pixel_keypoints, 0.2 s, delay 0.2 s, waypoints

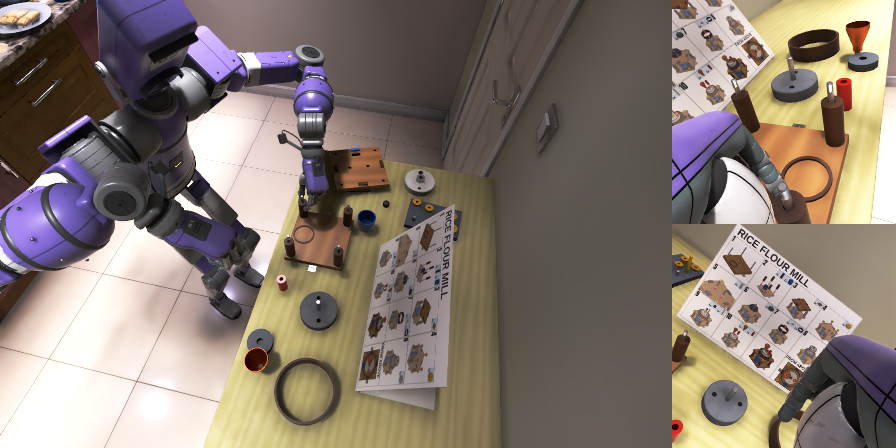R -215 65 701, -2 55 83, 98 17 -9, 18, tips 15 24 124, 15 70 125, 6 43 74, -10 40 66. L -93 -60 1058, -32 64 69, -46 -75 48, 11, tips 15 -28 124, 16 -63 125, 6 -45 63, -10 -43 55. Base. Camera 1786, 1 -55 -83

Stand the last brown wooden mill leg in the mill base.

R372497500381546500397551500t500500500i500500500m500500500r500500500 L479423501464461503471475499t500504500i500495500r500501501 B500500500
